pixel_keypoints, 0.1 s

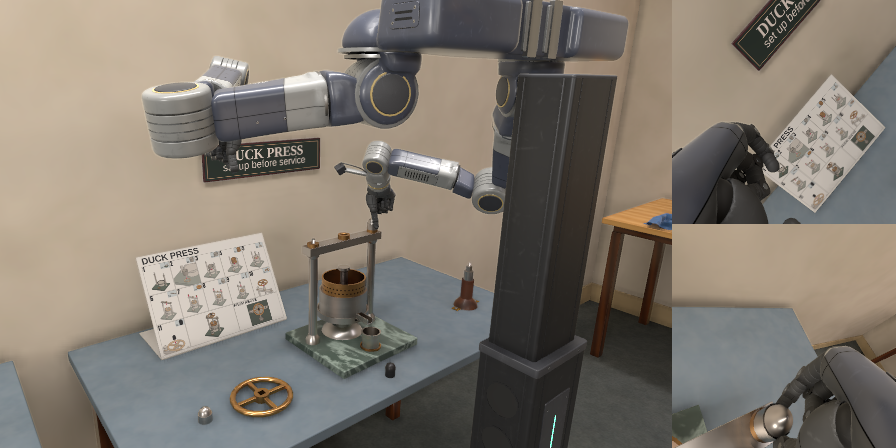R 109 -4 1465, -2 96 29, 20 -28 94, 9, tips 5 30 123, 16 64 124, 6 45 63, -10 42 56, -22 42 51. L -235 -116 1133, -2 96 28, 35 27 -90, 29, tips 16 -17 107, 16 -77 108, 6 -44 74, -9 -40 66, -21 -39 60. Base. Camera 740, 2 -96 -28

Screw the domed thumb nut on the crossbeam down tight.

R537435499535498502536495496t523541478i508461479m500499500r500500500l500500500 L393340500397425500393419500t500499500i500500500m500500499r500500500l500500500 B500500500
